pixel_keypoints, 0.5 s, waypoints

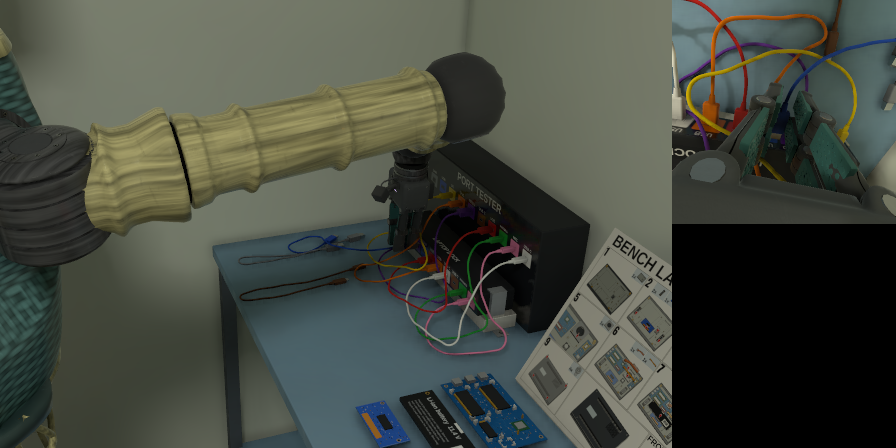R 135 30 1680, -5 85 52, -33 -51 79, 15. Base. Camera 862, 2 -89 -45

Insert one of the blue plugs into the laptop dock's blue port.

R573457501569538504565530497 B500500500
